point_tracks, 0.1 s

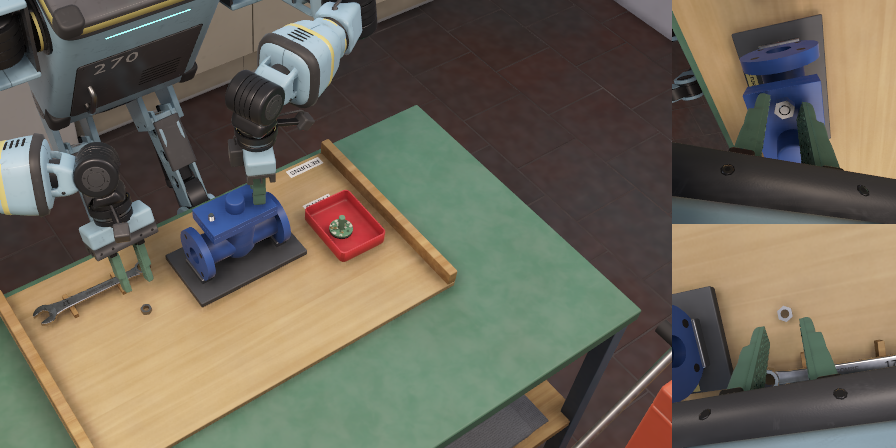R -334 92 1568, 19 85 50, -80 43 -43, 30. L -134 -58 1602, -5 65 76, 20 75 -63, 27. Base. Camera 1341, 5 -65 -75
0: (113.4, 216.7, 1.508)
1: (148.5, 271.0, 1.579)
2: (122.0, 284.5, 1.557)
10: (255.5, 138.4, 1.511)
11: (258.8, 199.1, 1.587)
12: (254.8, 179.0, 1.617)
base: (0.000, 0.000, 0.000)

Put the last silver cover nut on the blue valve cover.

0: (113.4, 216.8, 1.509)
1: (148.5, 271.1, 1.579)
2: (122.0, 284.6, 1.558)
10: (255.5, 138.8, 1.511)
11: (257.7, 193.6, 1.596)
12: (256.0, 185.0, 1.609)
